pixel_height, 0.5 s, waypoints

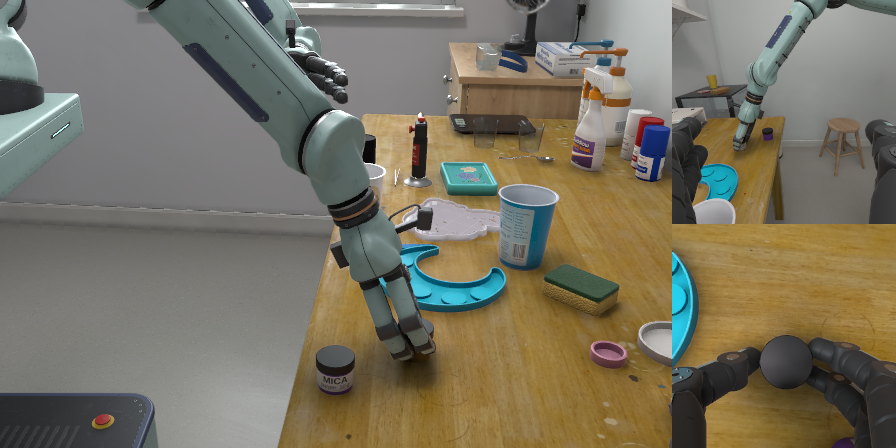R 102 491 761, 42 91 -3, -8 0 -100, 42, tips 0 -33 177, 15 32 178, -15 31 178. L -80 262 1165, -1 7 -100, -100 1 1, 152, tips 0 92 177, 15 -91 178, -15 -91 178. Camera 527, 0 41 91, 100 0 0

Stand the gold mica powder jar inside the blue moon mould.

R412329036500500500482t500513497i500491498m500492498 L288087265
